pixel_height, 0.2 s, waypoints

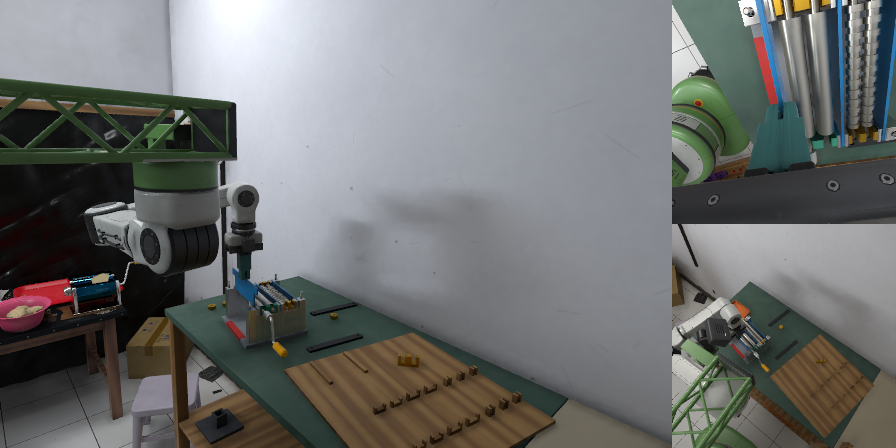R -247 391 1098, 0 100 1, 84 -1 54, 3. Base. Camera 569, 1 21 98, 100 -4 0

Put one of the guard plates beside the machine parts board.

R251265208500500500497 B500500500
